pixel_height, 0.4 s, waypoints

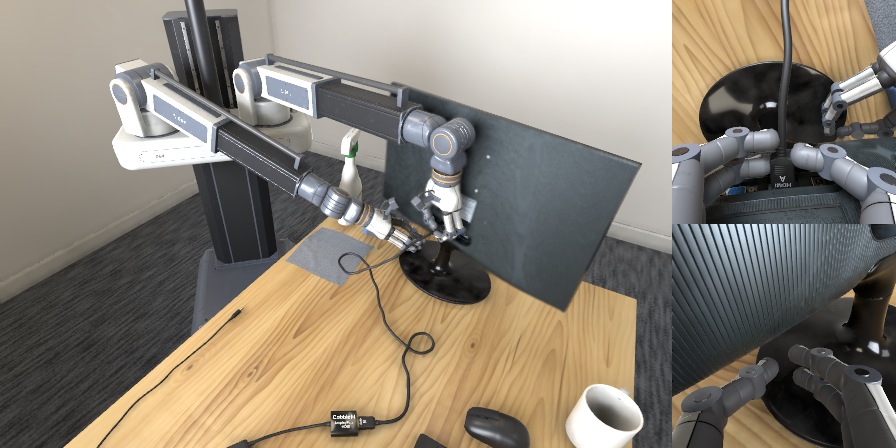R 212 644 805, 89 44 -8, -8 -1 -100, 10, tips 0 -14 145, 12 12 147, -12 15 148. L 232 552 715, 4 100 6, -45 -4 89, 10, tips 0 14 128, 12 -12 129, -12 -16 131. Camera 680, -1 59 81, 100 1 0

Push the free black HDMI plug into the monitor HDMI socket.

R423243038501500501503t500499500i500501500m500506502 L438233126500491501490t500486491i500510494m500515493
